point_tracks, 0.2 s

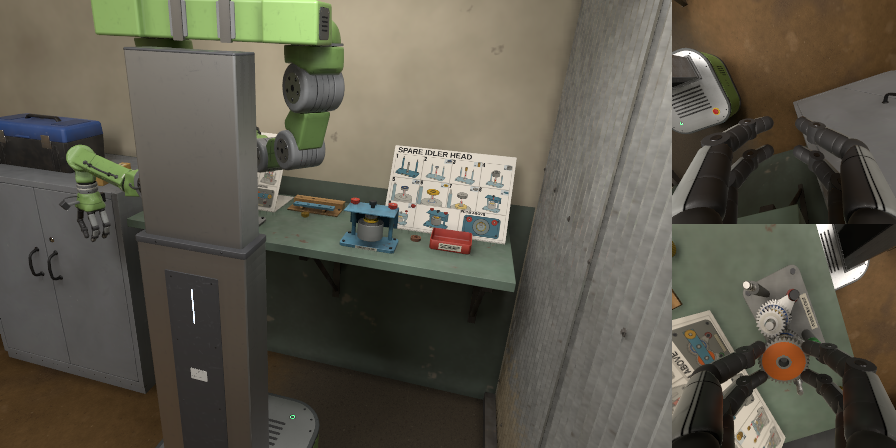R -365 -140 1618, -4 93 37, -63 26 -73, 39, tips 19 -27 147, 18 27 146, -18 27 146, -18 -27 146. L -792 34 1531, -4 93 38, -80 -25 54, 24, tips 19 20 146, 18 -20 147, -18 -20 147, -18 19 147. Base. Camera 626, 4 -93 -37
0: (228.5, 148.5, 1.573)
1: (236.7, 180.9, 1.639)
2: (223.3, 184.3, 1.596)
3: (0.019, -0.027, 0.147)
4: (0.018, 0.027, 0.146)
5: (-0.018, 0.027, 0.146)
6: (-0.018, -0.027, 0.146)
10: (88.6, 198.9, 1.486)
11: (90.9, 231.6, 1.543)
12: (97.9, 235.1, 1.519)
13: (0.019, 0.020, 0.146)
14: (0.018, -0.020, 0.147)
15: (-0.018, -0.020, 0.147)
16: (-0.018, 0.019, 0.147)
base: (0.000, 0.000, 0.000)

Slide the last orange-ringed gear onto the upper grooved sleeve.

0: (228.6, 149.3, 1.574)
1: (235.1, 182.0, 1.634)
2: (225.2, 184.6, 1.603)
3: (0.019, -0.019, 0.145)
4: (0.018, 0.016, 0.143)
5: (-0.018, 0.017, 0.143)
6: (-0.018, -0.017, 0.144)
10: (88.6, 198.9, 1.486)
11: (90.9, 231.6, 1.543)
12: (97.8, 235.1, 1.519)
13: (0.018, 0.020, 0.147)
14: (0.018, -0.020, 0.146)
16: (-0.018, 0.020, 0.147)
